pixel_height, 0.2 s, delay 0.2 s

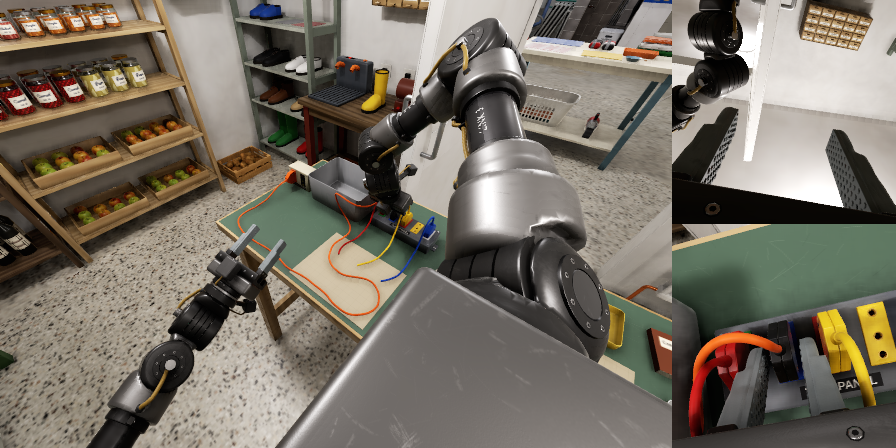R 181 549 631, 33 86 39, 76 0 -65, 26. L -149 430 406, 54 -31 78, -82 0 57, 70. Camera 613, 0 69 72, 100 0 0

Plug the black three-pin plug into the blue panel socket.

R393206089500500500500 L266237183
